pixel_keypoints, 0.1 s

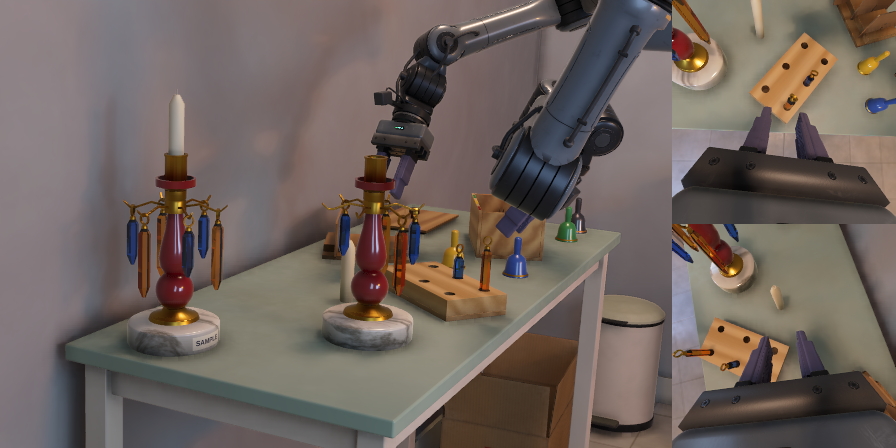R 86 -62 1884, -34 90 -29, -84 -15 52, 36. L 283 1 1724, -52 71 48, 55 -15 82, 36. Base. Camera 518, 4 -98 -22

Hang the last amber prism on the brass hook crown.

R570357500 L719430507681505507666514508 B500500500
